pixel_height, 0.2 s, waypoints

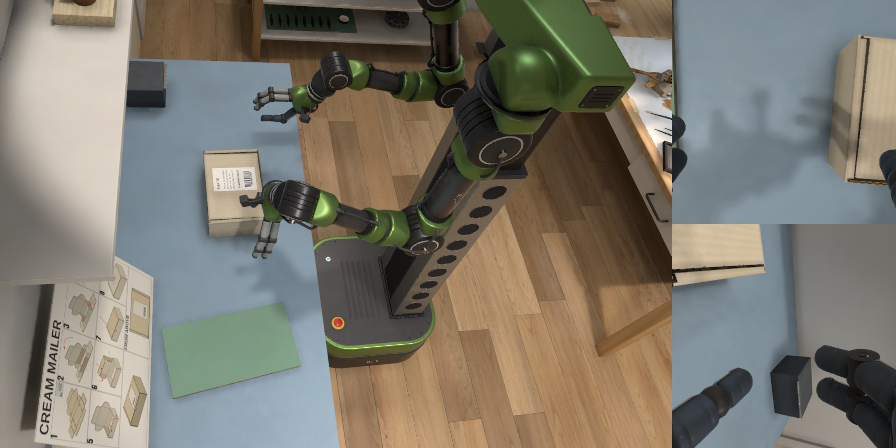R -11 1149 1063, -92 38 -14, -37 -93 -6, 40, tips 0 -29 146, 12 28 146, -12 28 147. L 3 1159 696, -29 96 -6, -18 0 98, 125, tips 0 72 146, 12 -70 147, -12 -71 147. Base. Camera 1313, 14 84 53, 99 -17 0

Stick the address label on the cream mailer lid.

R262110164500500500501t500500500i500500500m500500500 L258232157499500505500t500500500i500500500m500500500 B500500500
